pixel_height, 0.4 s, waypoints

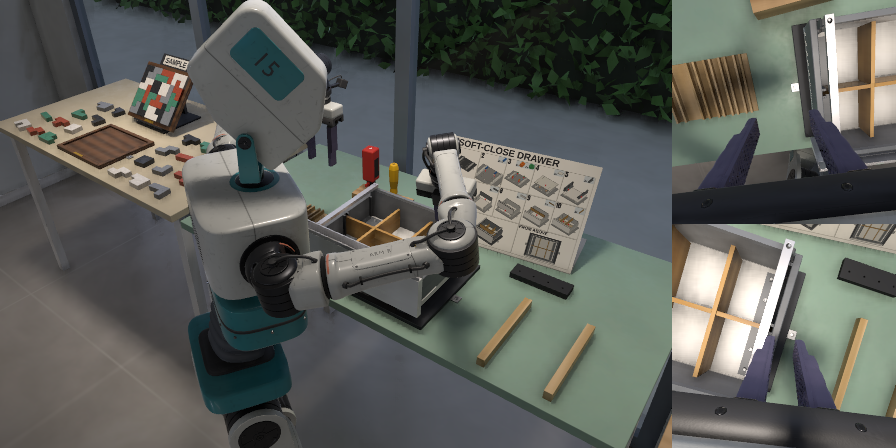R 246 815 1178, 15 96 22, 86 -2 -51, 24. L -67 757 1466, 0 100 0, 77 0 -64, 64. Base. Camera 1027, -2 56 83, 100 4 0

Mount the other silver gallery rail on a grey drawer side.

R446253212493474504500 L321156272501501499506 B500500500
